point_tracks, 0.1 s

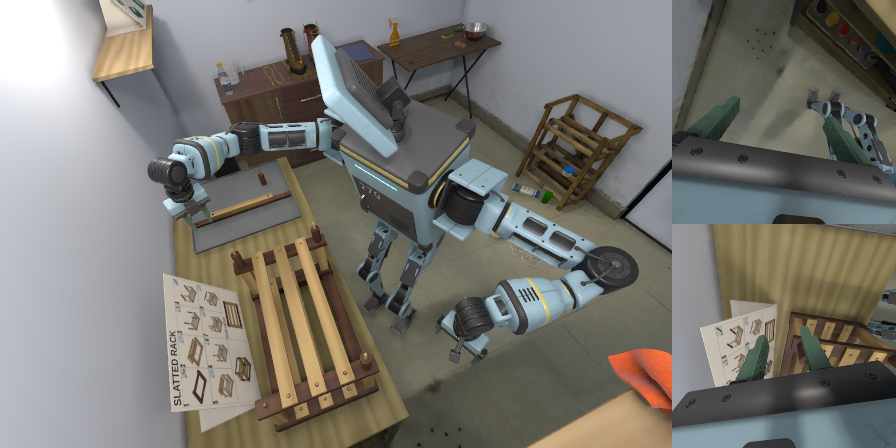R -423 -5 976, 9 63 77, 75 -55 37, 42. L 348 350 902, 9 63 77, -68 -53 51, 110. Base. Camera 1084, -9 -63 -77
0: (182.6, 194.6, 0.884)
1: (191.3, 227.0, 0.964)
2: (209.2, 216.1, 0.987)
10: (464.6, 328.6, 0.809)
11: (436.1, 327.9, 0.935)
12: (475.4, 360.5, 0.869)
base: (0.000, 0.000, 0.000)

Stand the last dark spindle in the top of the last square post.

0: (182.6, 194.6, 0.884)
1: (191.4, 226.9, 0.964)
2: (209.3, 216.0, 0.987)
10: (464.7, 328.4, 0.809)
11: (436.1, 327.8, 0.935)
12: (475.4, 360.5, 0.869)
base: (0.003, 0.002, -0.042)
